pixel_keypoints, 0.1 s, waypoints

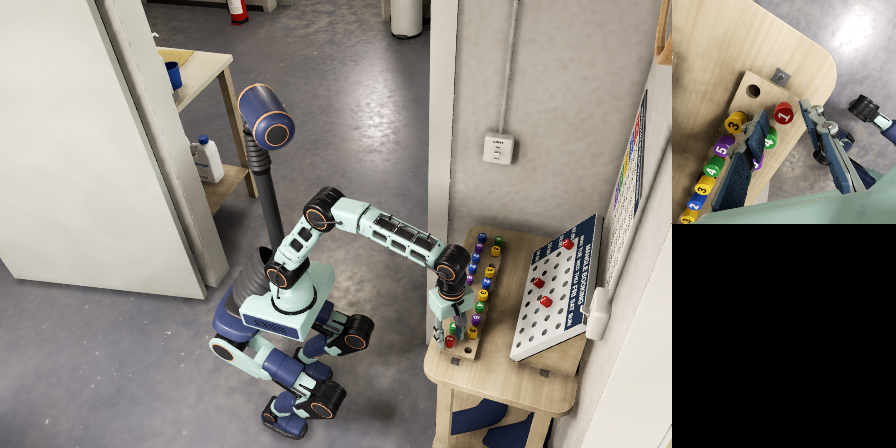R 298 294 1516, 11 73 68, -92 34 -21, 45. Base. Camera 2115, -10 -73 -68

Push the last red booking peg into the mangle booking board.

R613625505623661504601676504 B500500500
